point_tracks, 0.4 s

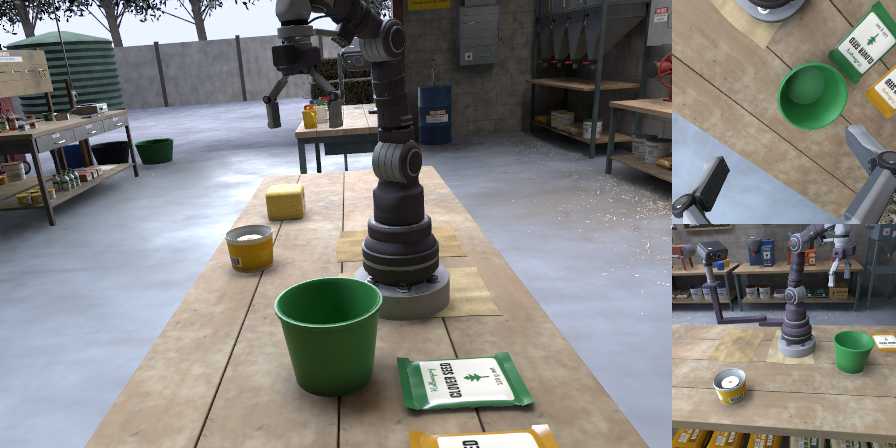R -43 -129 686, 8 95 29, 82 10 -56, 92. Camera 426, -7 -95 -31
0: (294.6, 32.8, 0.652)
1: (272.0, 127.5, 0.718)
2: (337.8, 127.4, 0.655)

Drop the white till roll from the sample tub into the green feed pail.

0: (287.6, 31.9, 0.660)
1: (266.0, 125.2, 0.723)
2: (329.4, 125.3, 0.671)
